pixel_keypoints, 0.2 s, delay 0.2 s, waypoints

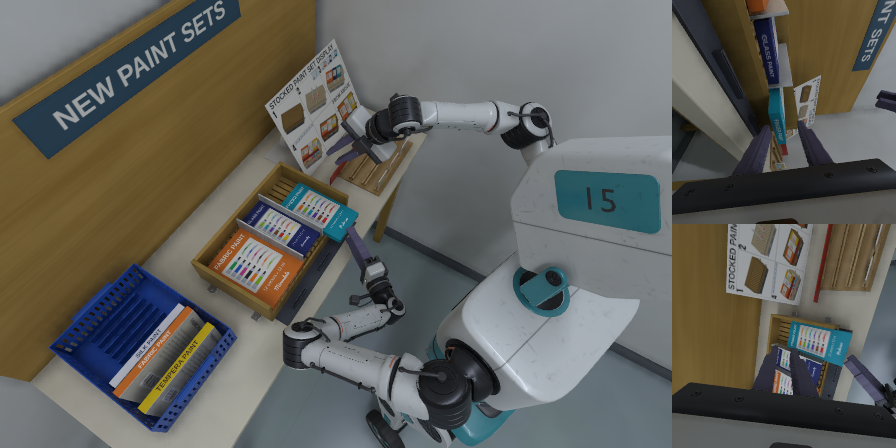R 0 -179 961, -54 16 83, 68 67 31, 22. L 45 36 1132, -41 -78 47, 1 -52 -85, 50. Base. Camera 1057, 5 -52 -85

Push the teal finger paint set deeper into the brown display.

R527372501494388501504405501 L538546489520489497520509496 B500500500
